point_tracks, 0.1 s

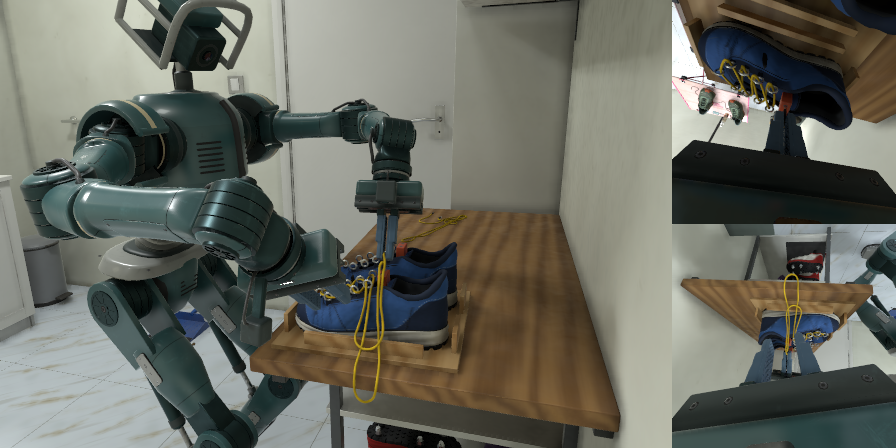R -10 91 646, 41 46 79, -91 24 33, 30. L 83 48 864, -10 97 -20, 96 4 -26, 4. Base. Camera 435, -3 -96 -27
0: (279.5, 256.6, 0.551)
1: (345.4, 291.7, 0.637)
2: (309.1, 299.6, 0.654)
10: (389.7, 183.2, 0.889)
11: (391.2, 252.2, 0.861)
12: (377.3, 251.4, 0.867)
base: (0.000, 0.000, 0.000)

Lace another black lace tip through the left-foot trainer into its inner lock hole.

0: (279.7, 257.0, 0.551)
1: (345.6, 292.0, 0.637)
2: (309.3, 299.9, 0.654)
10: (389.1, 185.7, 0.888)
11: (389.7, 254.8, 0.861)
12: (377.6, 254.1, 0.866)
